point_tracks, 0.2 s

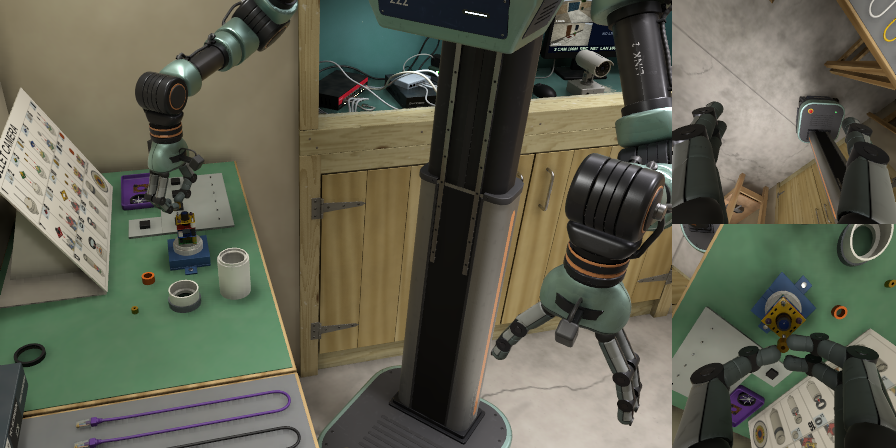R -319 -35 1309, -3 85 52, -49 44 -75, 3, tips 0 -12 130, 12 11 131, -12 7 130. L 257 173 750, -2 85 53, -82 -33 48, 126, tips 0 75 145, 12 -74 147, -12 -74 147. Base. Camera 1627, 3 -85 -53
0: (167.5, 150.2, 1.247)
1: (177.7, 203.0, 1.318)
2: (169.8, 207.9, 1.300)
3: (0.000, -0.012, 0.130)
4: (0.012, 0.011, 0.131)
5: (-0.012, 0.007, 0.130)
10: (585.7, 291.4, 0.686)
11: (501.5, 348.2, 0.785)
12: (627.9, 404.4, 0.715)
13: (0.000, 0.075, 0.145)
14: (0.012, -0.074, 0.147)
15: (-0.012, -0.074, 0.147)
base: (0.000, 0.000, 0.000)

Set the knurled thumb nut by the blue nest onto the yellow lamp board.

0: (168.7, 152.3, 1.249)
1: (176.7, 205.4, 1.318)
2: (169.9, 209.5, 1.302)
3: (0.000, -0.010, 0.129)
4: (0.012, 0.007, 0.129)
10: (585.6, 291.3, 0.686)
11: (501.6, 348.1, 0.785)
12: (627.9, 404.2, 0.715)
